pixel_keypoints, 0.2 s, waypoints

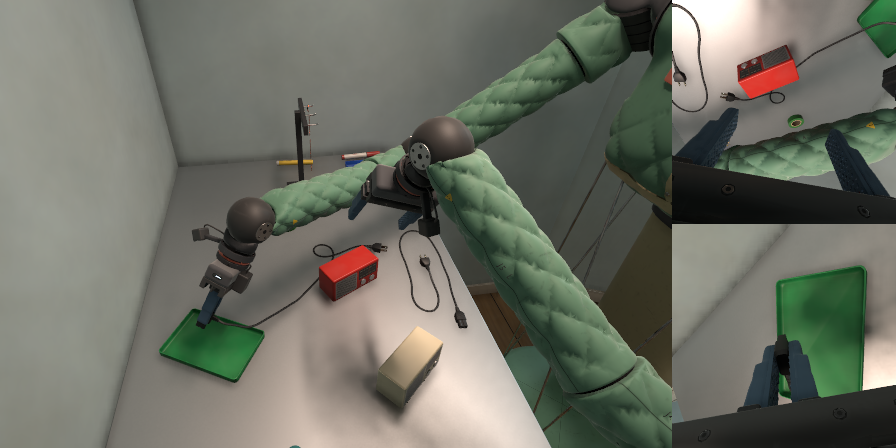R -249 175 812, -45 87 20, 11 -17 98, 11. L 77 -12 754, -33 44 84, -94 -18 -27, 88. Camera 743, 0 -78 -63

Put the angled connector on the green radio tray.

R397570519370649525374644511 L573437500
